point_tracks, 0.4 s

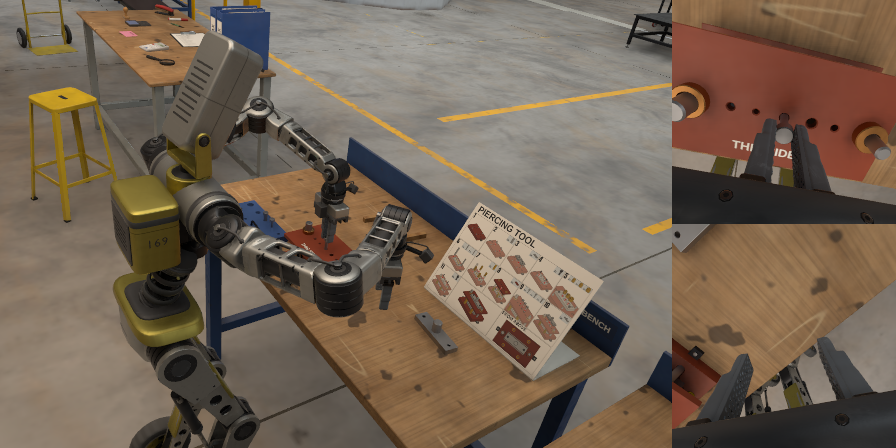R 110 169 1381, -10 85 52, 5 52 -85, 64. L -25 36 1672, -12 85 50, 54 48 -69, 16. Base. Camera 1032, 10 -85 -51
0: (388.6, 252.3, 1.319)
1: (379.0, 283.1, 1.416)
2: (383.1, 305.1, 1.345)
10: (331.3, 198.9, 1.611)
11: (329.8, 238.5, 1.659)
12: (323.2, 232.2, 1.684)
base: (0.000, 0.000, 0.000)

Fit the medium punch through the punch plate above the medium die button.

0: (388.7, 252.3, 1.319)
1: (379.0, 283.1, 1.417)
2: (383.2, 305.1, 1.345)
10: (330.9, 202.1, 1.617)
11: (328.0, 239.9, 1.670)
12: (324.3, 236.5, 1.684)
